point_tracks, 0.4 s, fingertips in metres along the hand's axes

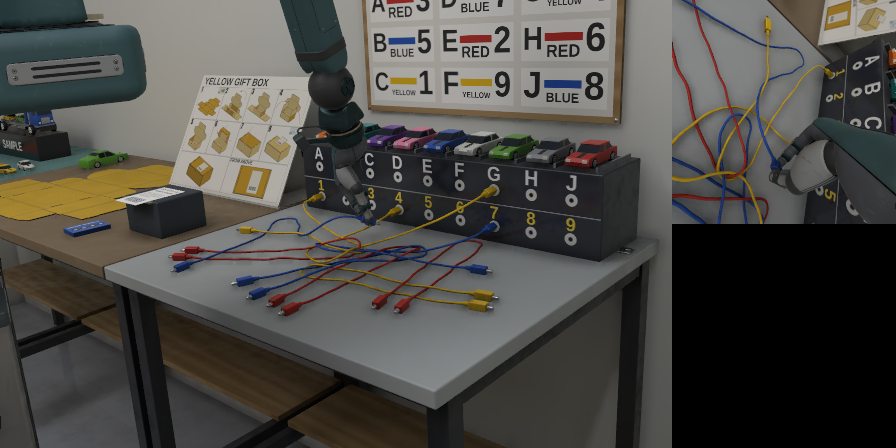R 55 -14 1280, 43 90 -11, -11 17 98, 0, tips 16 39 124, 16 60 126, 7 45 62. Base. Camera 407, -7 -96 -28
0: (337.1, 154.4, 1.293)
1: (367.4, 213.8, 1.270)
2: (365.6, 215.9, 1.290)
3 thumb: (0.016, 0.039, 0.124)
4 index: (0.016, 0.060, 0.126)
5 middle: (0.007, 0.045, 0.062)
base: (0.000, 0.000, 0.000)

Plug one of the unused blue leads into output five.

0: (337.4, 165.8, 1.286)
1: (386.9, 212.9, 1.280)
2: (382.7, 215.9, 1.299)
3 thumb: (0.018, 0.049, 0.120)
4 index: (0.018, 0.047, 0.121)
5 middle: (0.007, 0.045, 0.063)
